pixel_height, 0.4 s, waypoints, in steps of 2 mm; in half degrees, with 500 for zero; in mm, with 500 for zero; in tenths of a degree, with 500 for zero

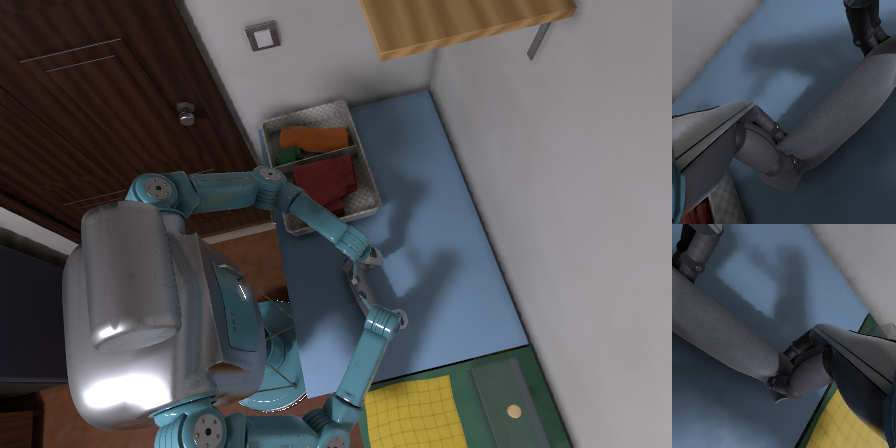R 44 1184 155, -41 90 -13, 85 43 30, 11, tips 17 31 124, 20 57 125, 4 57 124. L -14 1184 322, -41 90 -14, -86 -43 -29, 11, tips 16 -24 126, 21 -49 125, 2 -49 126. Base. Camera 2044, -7 93 37, 100 7 0

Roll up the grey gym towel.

R388323425502501493489t501526490i500484493m500493497 L366268424502500493489t503464488i498519491m503511494 B500500500
